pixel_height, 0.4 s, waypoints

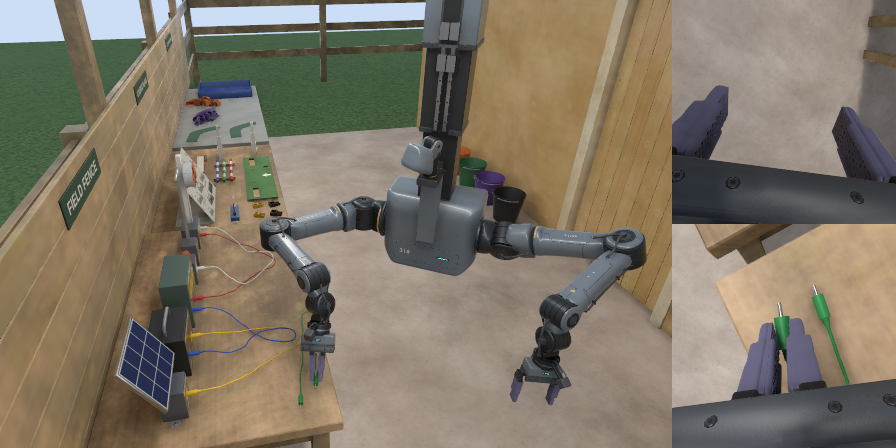R -60 1055 960, -5 84 -54, -100 0 9, 12. L 556 1104 925, -11 99 -11, -99 -11 2, 94. Base. Camera 1127, 0 50 87, 100 0 0

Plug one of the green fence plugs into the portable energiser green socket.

R293347144500515500488 L531396023 B500500500
